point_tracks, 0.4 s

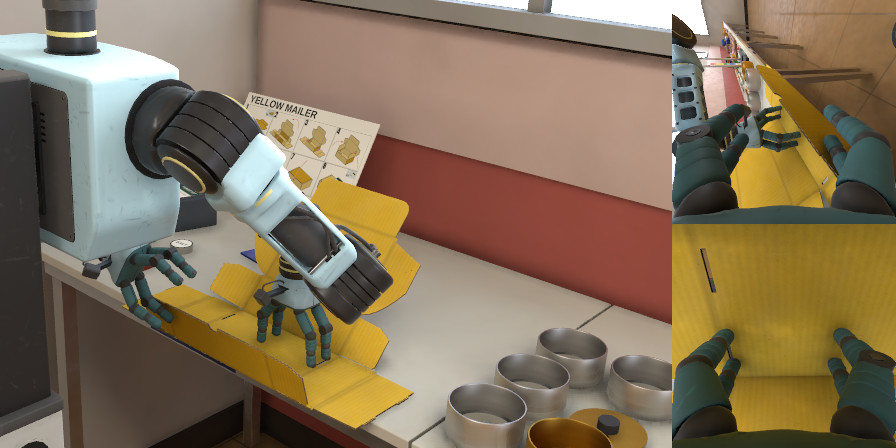R -74 207 1527, -6 94 35, -75 -27 60, 102, tips 19 -59 131, 19 59 131, -19 59 131, -19 -59 131. L -273 121 1472, 78 59 -23, -44 76 48, 81, tips 19 49 131, 19 -49 132, -19 -49 132, -19 55 130. Base. Camera 1520, 6 -94 -35
0: (295.1, 279.3, 1.485)
1: (318.4, 355.6, 1.490)
2: (267.4, 330.8, 1.564)
3: (0.019, -0.059, 0.131)
4: (0.019, 0.059, 0.131)
5: (-0.019, 0.059, 0.131)
6: (-0.019, -0.059, 0.131)
10: (118.5, 252.7, 1.499)
11: (160.2, 317.2, 1.497)
12: (181.3, 273.3, 1.448)
13: (0.019, 0.049, 0.131)
14: (0.019, -0.049, 0.132)
15: (-0.019, -0.049, 0.132)
16: (-0.019, 0.055, 0.130)
base: (0.000, 0.000, 0.000)

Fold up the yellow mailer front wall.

0: (294.9, 285.6, 1.488)
1: (318.1, 361.6, 1.493)
2: (267.2, 336.9, 1.566)
3: (0.019, -0.058, 0.132)
5: (-0.019, 0.058, 0.131)
6: (-0.019, -0.058, 0.132)
10: (155.5, 242.0, 1.532)
11: (186.4, 310.3, 1.539)
12: (213.7, 275.4, 1.483)
16: (-0.019, 0.039, 0.132)
